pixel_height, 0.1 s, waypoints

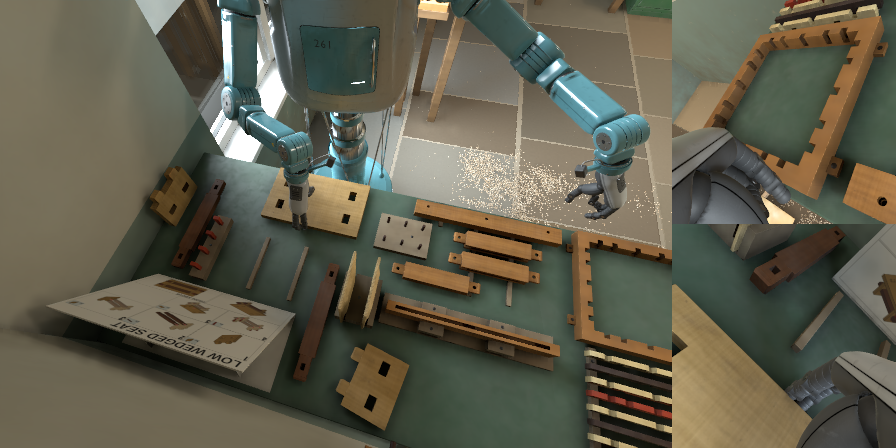R -126 823 459, 7 95 29, -24 30 -92, 96, tips 15 -12 123, 21 106 124, 4 107 126. L 598 752 402, -15 98 14, -71 -21 67, 29, tips 15 -17 124, 15 -77 125, 6 -43 75. Base. Camera 860, -4 90 44, 100 5 0

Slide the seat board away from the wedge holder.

R307201064500500500500t500505501i500497501m500499500 L579206108500500500501t500500500i500499500m500500500
